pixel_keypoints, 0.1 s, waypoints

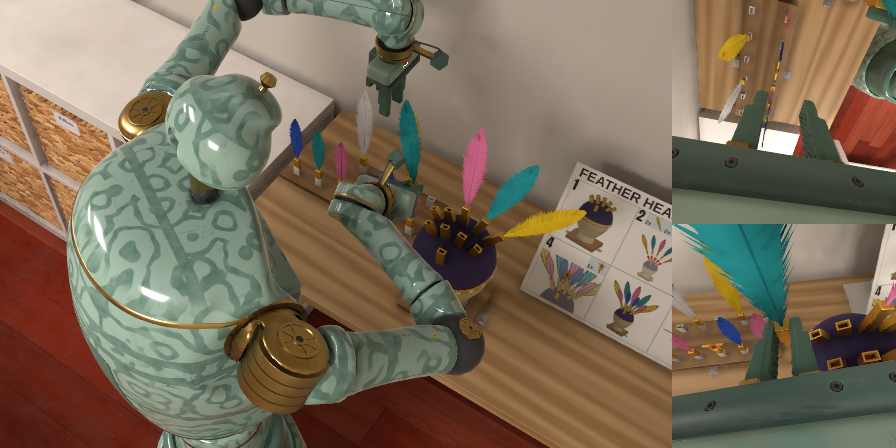R 143 -67 1649, 54 -18 82, 82 34 -46, 13. L 104 -229 1663, 0 62 79, -57 64 -51, 34. Base. Camera 1546, 0 -61 -79

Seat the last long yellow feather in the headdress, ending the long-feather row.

R555475478587461475596465477 L576240538565322536579299536 B500500500
